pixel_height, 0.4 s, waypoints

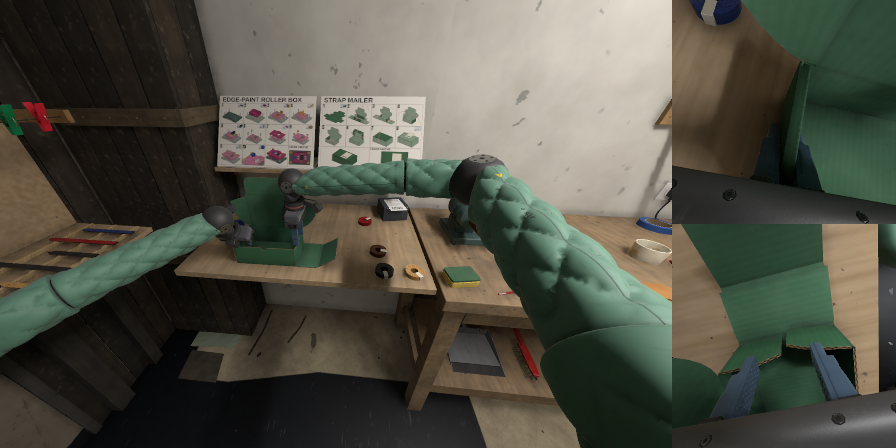R -137 461 673, 0 100 2, -10 2 -100, 54. L -346 511 705, 5 81 58, 100 0 -9, 9. Base. Head -8 31. Camera 542, 0 52 86, 100 0 0

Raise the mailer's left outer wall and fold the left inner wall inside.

R297237075501500500501 L247248002499500500499 B500500500 E501500
